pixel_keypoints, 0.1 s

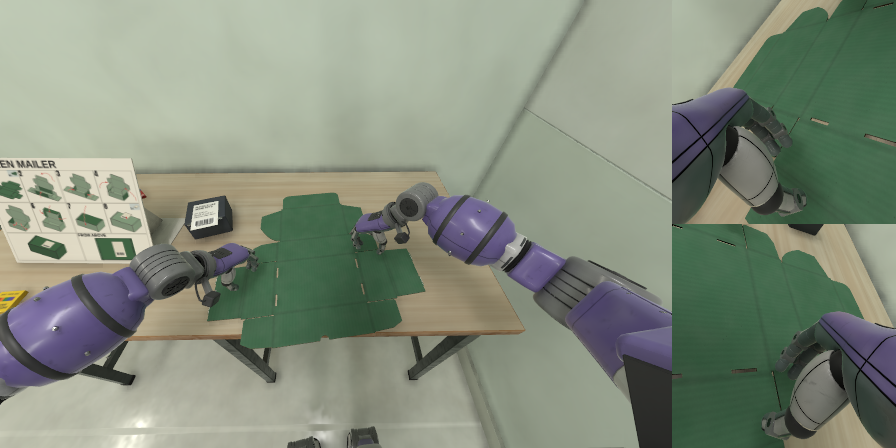R 96 67 651, 10 70 71, -86 -29 41, 46, tips 15 16 124, 24 77 126, 6 77 125, -10 40 66. L -239 135 579, -6 63 77, -41 69 -60, 46, tips 15 -16 124, 24 -78 126, 6 -77 125, -10 -40 66. Base. Camera 571, 0 -69 -73

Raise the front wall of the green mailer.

R522492493531539503513532487t500500500i500500499m500500500r500500500 L395561444403611463420572465t500500500i500500500m500500500r500501500
